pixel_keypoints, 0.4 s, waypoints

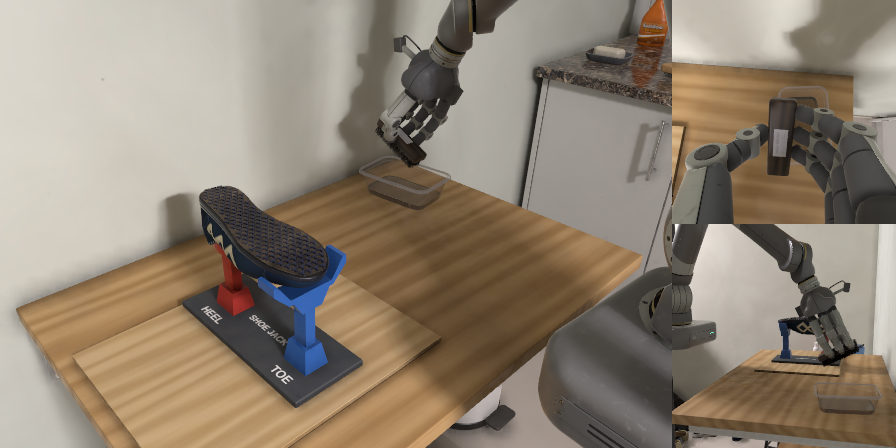R 130 -185 1174, -34 61 71, 72 -32 62, 28, tips 0 -31 175, 30 21 177, 0 21 177, -30 20 177. Base. Camera 588, -1 -87 -49

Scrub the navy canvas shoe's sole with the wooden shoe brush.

R596297546562367547572359539t500524492i500487495m500486495r500487495 B500500500
